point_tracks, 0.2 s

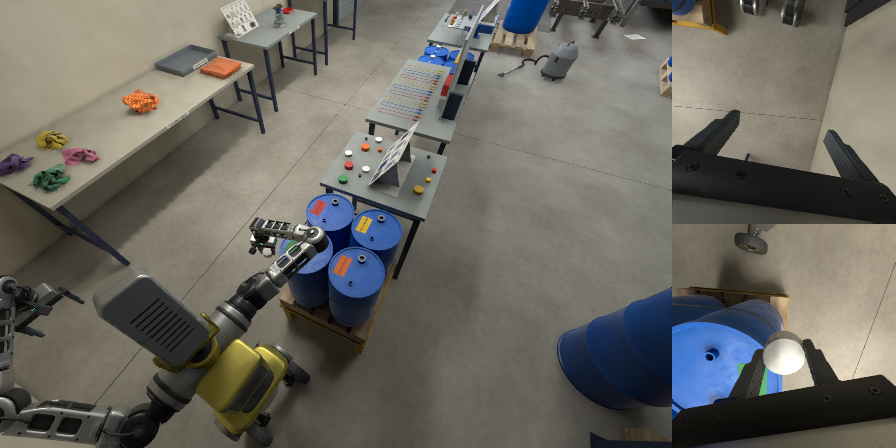R -332 135 1363, -1 60 80, -99 -11 8, 49. L -854 287 867, -1 60 80, -54 67 -51, 110. Base. Camera 1257, 1 -60 -80
0: (261.8, 236.9, 1.267)
1: (273.7, 251.5, 1.361)
2: (259.9, 249.8, 1.366)
10: (25.0, 301.0, 0.771)
11: (36.4, 333.9, 0.834)
12: (80.1, 298.6, 0.900)
base: (0.000, 0.000, 0.000)

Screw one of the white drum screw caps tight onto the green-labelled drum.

0: (261.8, 236.9, 1.267)
1: (272.5, 251.3, 1.361)
2: (261.3, 250.0, 1.366)
10: (25.0, 301.4, 0.770)
11: (36.4, 334.3, 0.833)
12: (80.1, 298.8, 0.899)
base: (0.031, -0.001, -0.044)
